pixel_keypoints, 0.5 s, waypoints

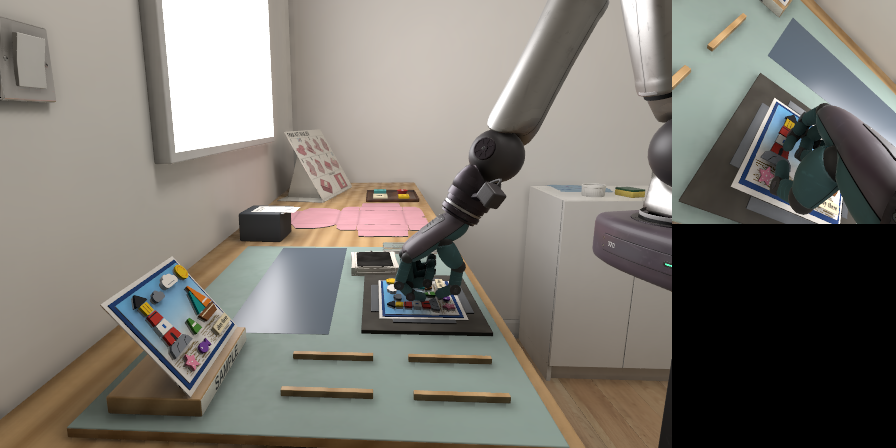R 146 119 712, 14 97 20, -98 11 16, 4, tips 17 33 106, 18 61 108, 7 43 74, -10 41 66, -21 39 59. Base. Camera 1123, -2 -98 -22

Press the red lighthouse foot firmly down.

R593507501610619501591621502t500500500i500500500m500500500r500500500l500500500 B500500500
